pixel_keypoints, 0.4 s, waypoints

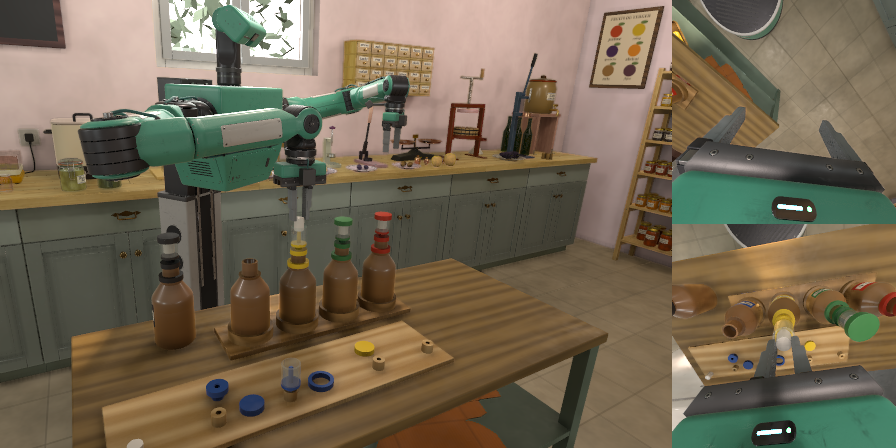R -84 -21 1013, -4 95 30, 85 -12 51, 22. L 197 -275 1571, -4 95 30, 41 -25 87, 110. Base. Camera 578, 4 -95 -30

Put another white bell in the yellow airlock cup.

R464417504456495506470492502 L557333500559381500548387500 B500500500
